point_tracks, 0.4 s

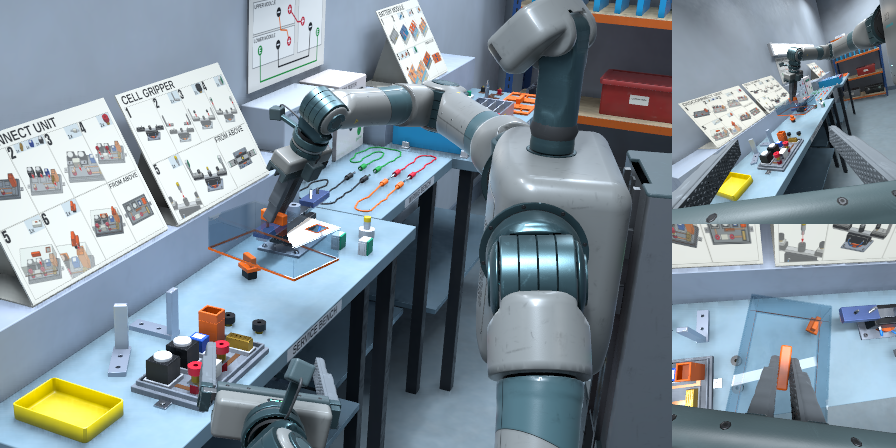R -122 -21 1892, -39 72 57, 62 -26 74, 16. L -90 175 1202, -12 -29 95, 97 17 17, 128. Base. Camera 868, 4 -93 -36
0: (295.3, 166.8, 1.823)
1: (267.5, 214.7, 1.879)
2: (279.4, 210.2, 1.905)
10: (269.0, 406.2, 1.088)
11: (321.1, 369.6, 1.214)
12: (206.0, 352.8, 1.189)
base: (0.000, 0.000, 0.000)

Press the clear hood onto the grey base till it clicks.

0: (287.3, 171.6, 1.789)
1: (258.0, 222.3, 1.833)
2: (261.9, 218.9, 1.851)
10: (269.3, 406.1, 1.088)
11: (321.3, 369.5, 1.215)
12: (206.2, 352.6, 1.189)
